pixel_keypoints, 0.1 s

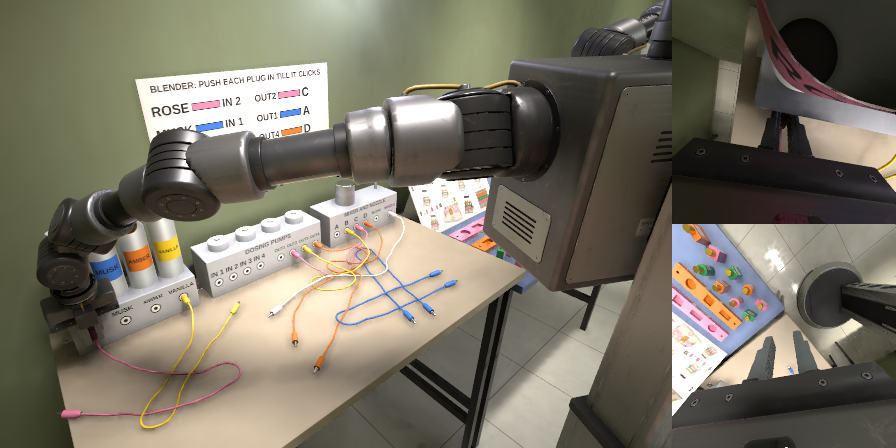R 536 -104 938, 2 89 45, 22 44 -87, 26. L -485 223 784, -14 77 62, 77 -30 56, 11. Camera 590, -2 -89 -45

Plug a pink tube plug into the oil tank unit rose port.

R733359502713429501727439501 L243603508264658505253665513
